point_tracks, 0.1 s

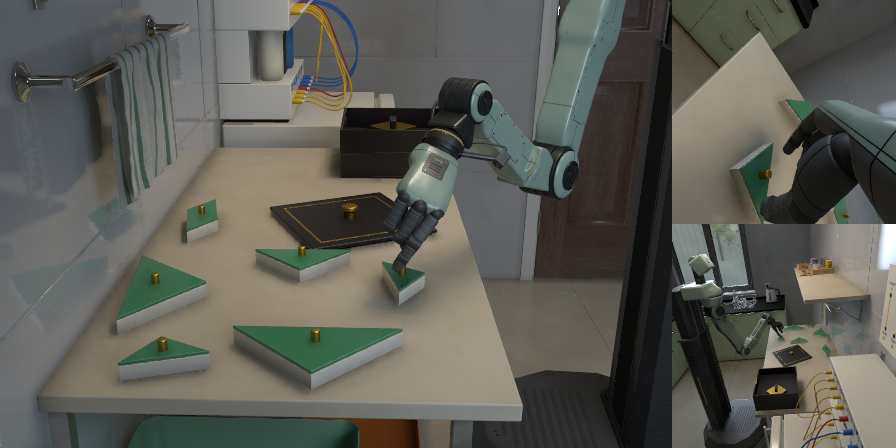R 108 42 1231, -40 83 39, -21 34 -92, 42, tips 19 14 149, 19 99 150, 8 52 89, -13 49 79. Base. Camera 1332, 0 -94 -34
0: (437.5, 185.1, 1.184)
1: (405.8, 242.5, 1.260)
2: (400.7, 257.0, 1.203)
3: (0.019, 0.014, 0.149)
4: (0.019, 0.099, 0.150)
5: (0.008, 0.052, 0.089)
6: (-0.013, 0.049, 0.079)
base: (0.000, 0.000, 0.000)

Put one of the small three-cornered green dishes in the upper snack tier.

0: (437.3, 186.9, 1.185)
1: (405.6, 244.2, 1.261)
2: (400.5, 258.5, 1.204)
3: (0.019, 0.015, 0.149)
4: (0.019, 0.098, 0.150)
5: (0.007, 0.052, 0.089)
